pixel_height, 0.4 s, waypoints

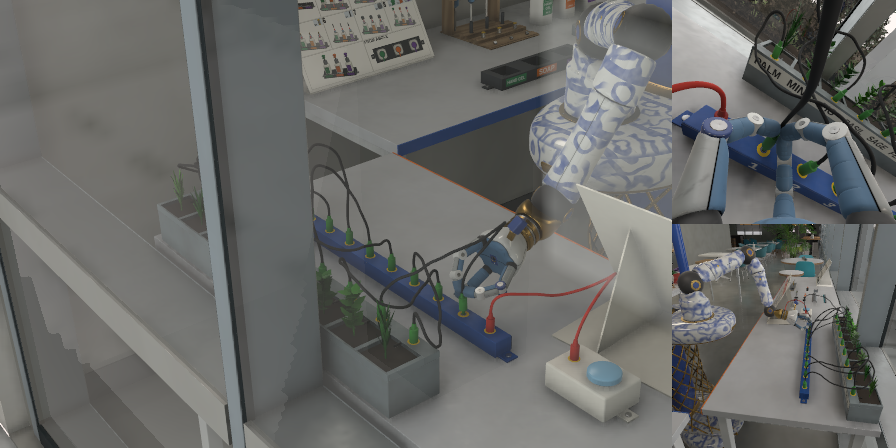R 156 937 1510, -71 27 -65, -68 -2 74, 3, tips 0 -13 133, 1 3 134, -10 6 132. Base. Camera 1013, -2 47 88, 100 5 0

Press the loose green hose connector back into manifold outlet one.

R457293070500500499497t500506497i491493491m507496494 B500500500
